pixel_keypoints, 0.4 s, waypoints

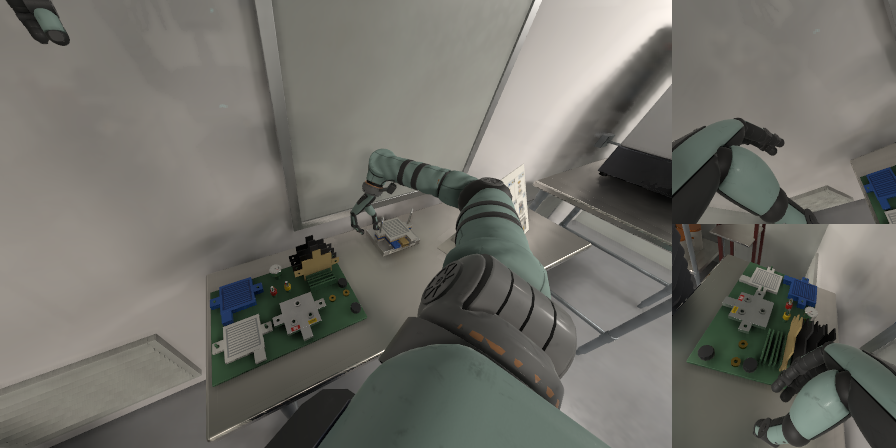R 98 16 716, 33 87 37, -95 30 13, 29, tips 13 14 105, 18 55 105, 4 55 106. L -258 -176 202, 0 75 66, 72 46 -52, 81, tips 13 10 103, 18 -89 104, 3 -90 105. Base. Head -46 41. Camera 691, 0 -75 -66

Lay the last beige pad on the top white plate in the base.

R496470456517513484508522461t500508500i500498500m500499500 L092050501220210502213208501 B500500500
